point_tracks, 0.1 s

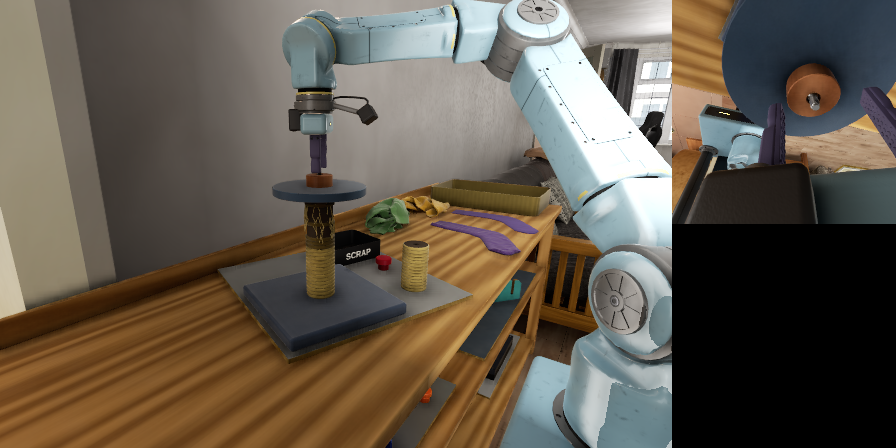R -34 -102 643, 1 96 27, 11 -27 96, 64. Camera 361, 0 -96 -26
0: (313.9, 91.6, 0.610)
1: (311.3, 167.4, 0.602)
2: (319.0, 161.7, 0.683)

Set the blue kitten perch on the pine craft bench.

0: (315.4, 105.0, 0.620)
1: (312.3, 179.7, 0.611)
2: (319.8, 172.9, 0.692)
